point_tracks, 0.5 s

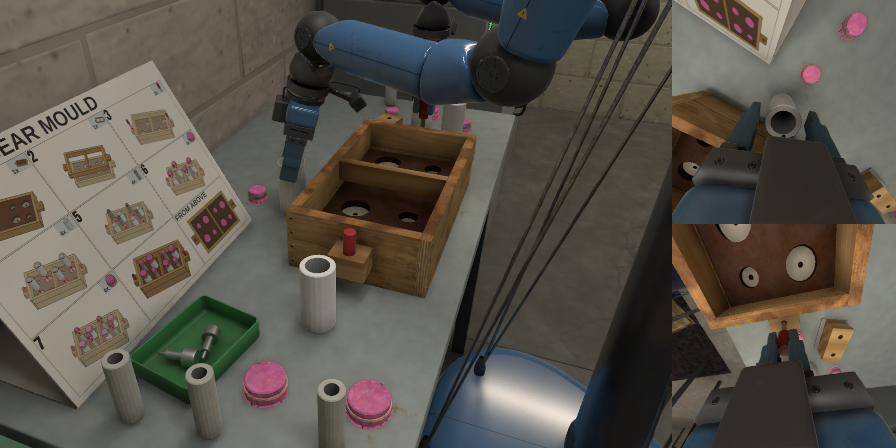R 172 -229 1098, 0 83 55, -93 -20 30, 16. L -80 -105 983, -24 81 54, -2 -56 83, 65. Base. Camera 555, 0 -83 -55
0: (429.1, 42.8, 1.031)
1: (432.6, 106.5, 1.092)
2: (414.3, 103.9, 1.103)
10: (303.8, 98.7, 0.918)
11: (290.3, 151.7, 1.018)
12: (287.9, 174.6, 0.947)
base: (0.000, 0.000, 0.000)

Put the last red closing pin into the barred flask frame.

0: (427.0, 61.8, 1.051)
1: (426.5, 122.7, 1.115)
2: (416.5, 121.2, 1.121)
10: (304.5, 113.5, 0.932)
11: (291.1, 164.3, 1.032)
12: (288.8, 187.8, 0.961)
